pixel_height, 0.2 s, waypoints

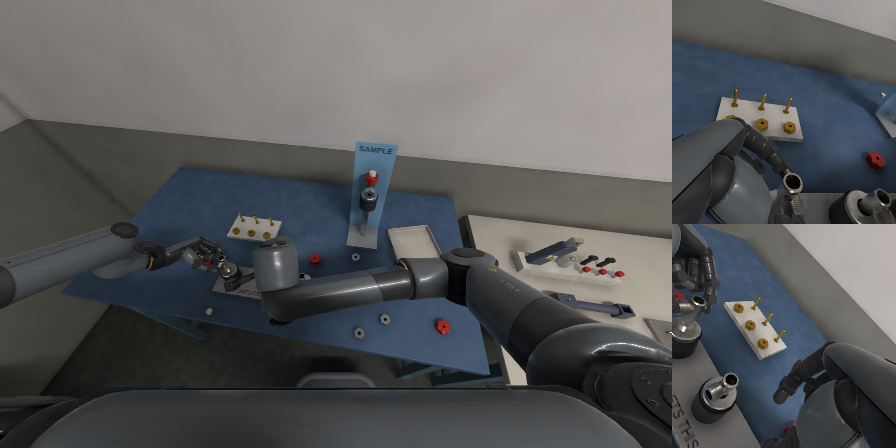R -147 541 279, 0 100 0, -27 0 96, 20, tips 17 21 123, 26 71 125, 6 44 75, -13 40 67. L -341 585 317, 74 65 -19, -3 -25 -97, 18, tips 16 -21 123, 25 -68 125, 6 -45 64, -14 -43 56. Base. Head 0 52. Camera 698, 0 79 62, 100 0 0

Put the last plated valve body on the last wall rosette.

R280266157500500500501t500500500i500500500m500500500r500500500 L219262110502500501485t506474493i498525491m500500500r500500500
